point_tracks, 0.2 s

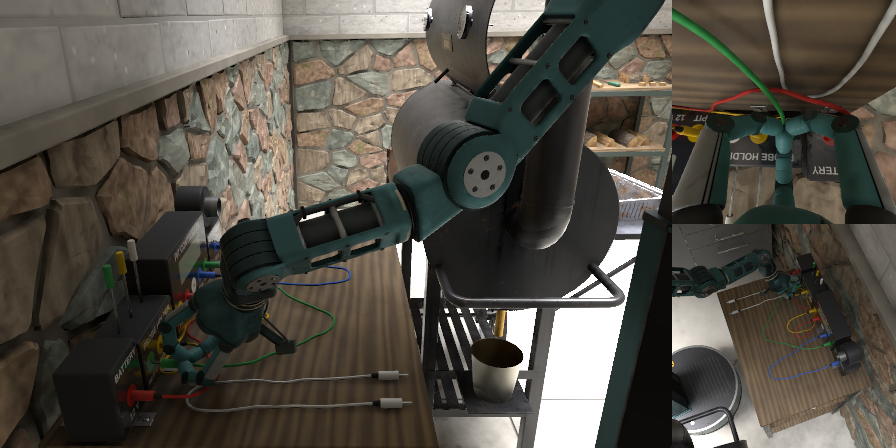R -212 191 715, -65 68 32, -41 4 -91, 0, tips 0 -10 138, 10 6 138, -3 2 134. Base. Camera 1354, -2 -93 -37
0: (231.7, 306.9, 0.677)
1: (184.6, 360.6, 0.724)
2: (174.6, 364.8, 0.706)
3: (0.000, -0.010, 0.138)
4: (0.010, 0.006, 0.138)
5: (-0.003, 0.002, 0.134)
base: (0.000, 0.000, 0.000)

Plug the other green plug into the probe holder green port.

0: (231.1, 308.9, 0.678)
1: (190.1, 359.9, 0.737)
2: (167.6, 369.3, 0.696)
3: (0.000, 0.015, 0.113)
4: (-0.021, -0.012, 0.102)
5: (0.022, -0.012, 0.103)
base: (0.001, 0.000, -0.001)
